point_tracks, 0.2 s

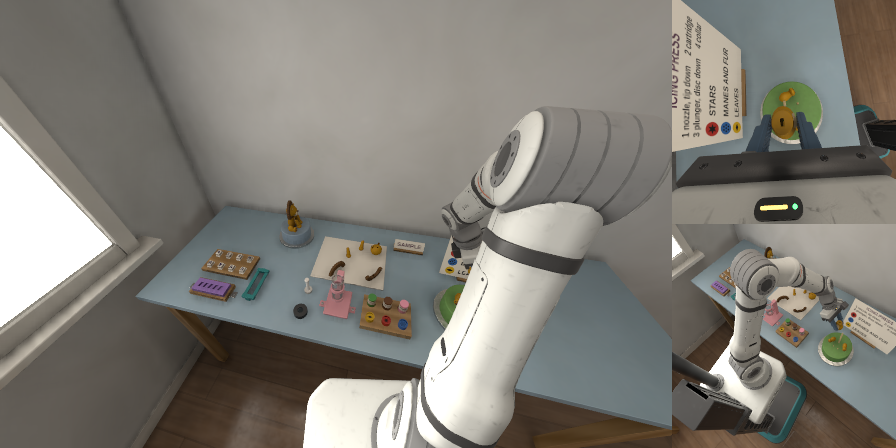R 424 138 675, 49 73 47, -26 64 -72, 34. Base. Camera 778, 0 -75 -66
0: (467.5, 241.1, 0.618)
1: (474.0, 262.0, 0.694)
2: (477.5, 276.0, 0.655)
base: (0.000, 0.000, 0.000)

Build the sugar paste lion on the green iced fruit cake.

0: (473.7, 242.4, 0.615)
1: (479.8, 263.5, 0.690)
2: (483.3, 277.3, 0.652)
